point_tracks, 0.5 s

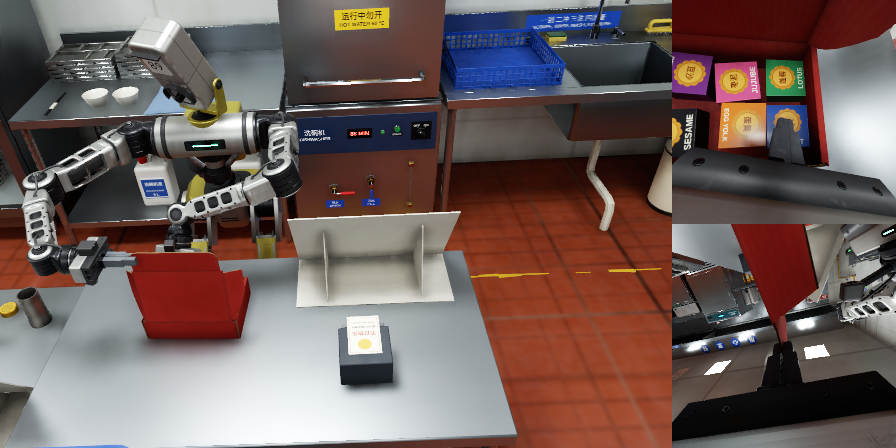R -467 81 1256, 100 -1 -7, 5 -61 79, 2. L -430 180 1457, -11 99 7, -96 -13 23, 0. Base. Camera 1867, -5 -79 -61
0: (80.8, 258.4, 1.264)
1: (129.7, 261.6, 1.247)
2: (133.0, 255.2, 1.264)
10: (177.8, 246.1, 1.449)
11: (170.1, 290.1, 1.460)
12: (176.9, 291.3, 1.455)
base: (0.000, 0.000, 0.000)

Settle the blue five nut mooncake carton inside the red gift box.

0: (81.0, 258.4, 1.263)
1: (130.1, 261.5, 1.247)
2: (133.1, 255.7, 1.263)
10: (180.8, 248.3, 1.452)
11: (173.2, 292.1, 1.463)
12: (179.9, 293.3, 1.458)
